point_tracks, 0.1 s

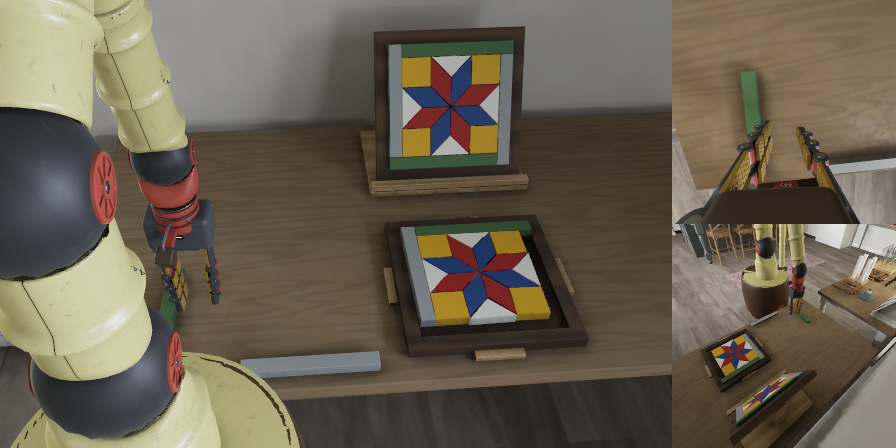R -221 109 1037, 2 72 69, 100 -2 0, 40. Base. Camera 870, 0 -72 -70
0: (182.8, 238.2, 0.954)
1: (177.5, 291.7, 1.037)
2: (215.0, 291.0, 1.036)
base: (0.000, 0.000, 0.000)

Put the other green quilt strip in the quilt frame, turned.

0: (154.8, 242.2, 0.951)
1: (150.3, 295.4, 1.034)
2: (188.0, 295.0, 1.034)
